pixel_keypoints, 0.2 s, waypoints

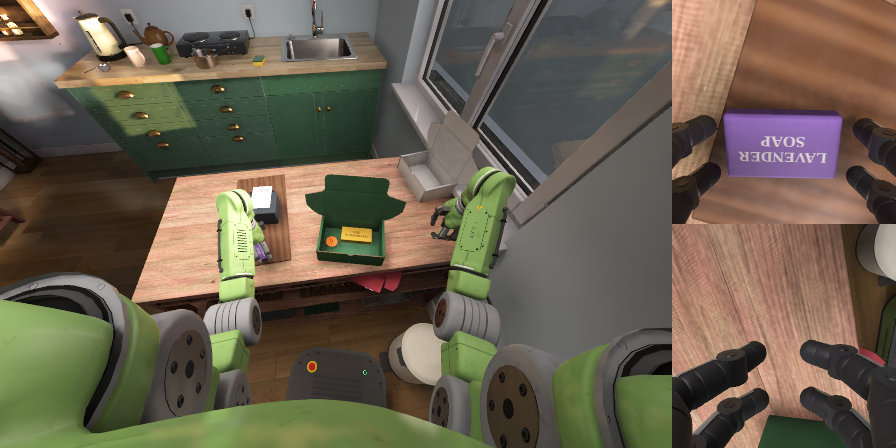R 345 16 750, -5 40 91, -11 91 -41, 22, tips 19 -19 147, 18 19 147, -18 19 147, -18 -19 147. L -278 91 822, 0 57 82, -50 -71 49, 91, tips 19 54 147, 18 -53 146, -18 -53 146, -18 54 146. Base. Camera 1539, 0 -57 -82

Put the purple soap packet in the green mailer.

R621482500601499497602512503t500500500i500500500m500500500r500500500 L414511508419519510430556505t500500500i500500500m500500500r500500500 B500500500
